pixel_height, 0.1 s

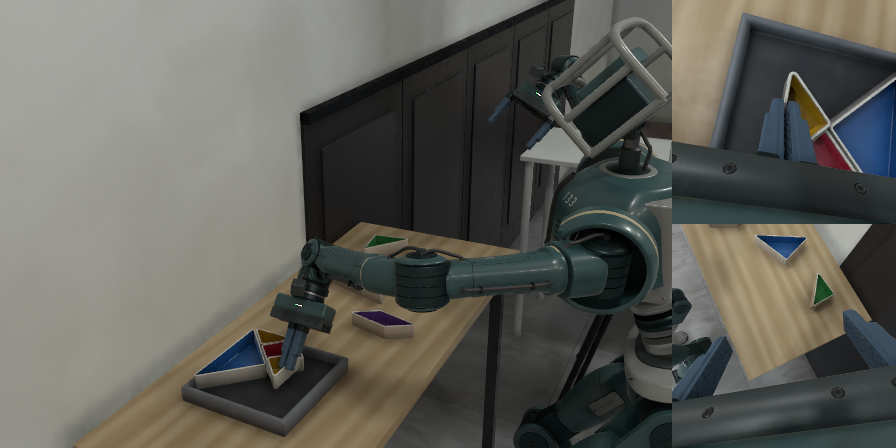R 416 520 1789, -68 67 -30, -65 -36 67, 110. L -113 777 1185, -32 78 -54, -87 0 50, 3. Base. Camera 841, -1 39 92, 100 3 0

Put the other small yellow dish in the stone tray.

R510131321 L287366056500500500497 B500500500
